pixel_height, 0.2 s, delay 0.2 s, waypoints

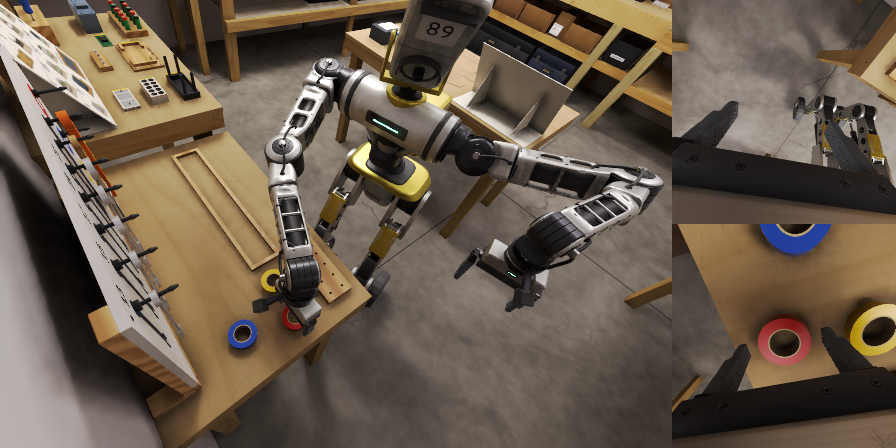R 13 729 266, -2 100 -1, -63 0 77, 90. L 413 549 280, 0 100 0, -82 0 58, 110. Base. Camera 760, 12 79 60, 99 -16 0

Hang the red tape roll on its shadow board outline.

R294316016501500499469 L484288212 B500500500
